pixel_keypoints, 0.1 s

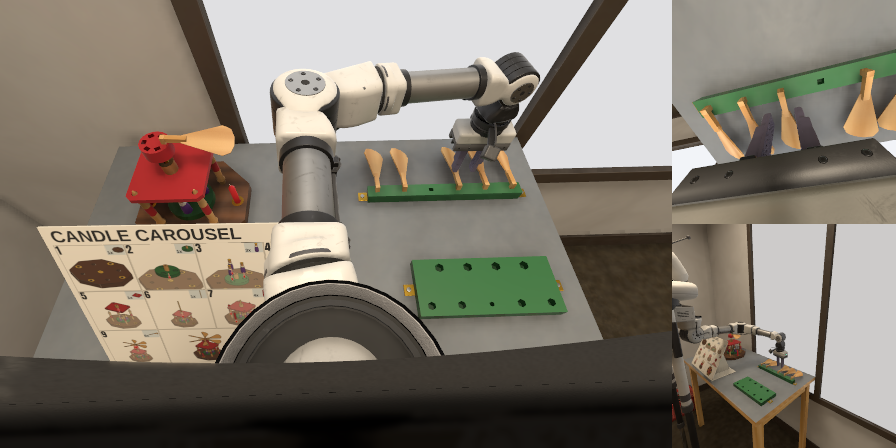R 294 -133 737, -1 49 87, -100 2 -2, 30. Base. Head -2 60. Camera 657, 0 -50 -87

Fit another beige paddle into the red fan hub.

R646356509 B500500500
